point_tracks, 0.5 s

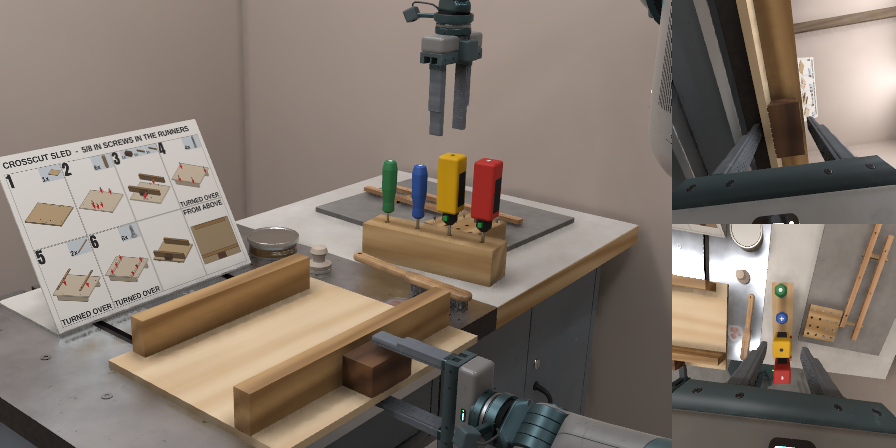R 205 -181 1606, -1 95 33, 66 -24 71, 62. L 65 206 1236, -75 -23 62, 2 -95 -32, 84. Base. Camera 624, 1 -95 -32
0: (450.5, 58.8, 1.567)
1: (433.9, 128.2, 1.577)
2: (459.4, 121.1, 1.636)
10: (452.3, 398.6, 1.161)
11: (382.5, 335.4, 1.219)
12: (380.0, 401.4, 1.253)
base: (0.000, 0.000, 0.000)

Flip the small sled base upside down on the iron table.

0: (450.6, 58.7, 1.567)
1: (434.0, 128.1, 1.577)
2: (459.5, 121.1, 1.636)
10: (446.4, 395.9, 1.167)
11: (376.9, 333.5, 1.224)
12: (375.1, 399.3, 1.258)
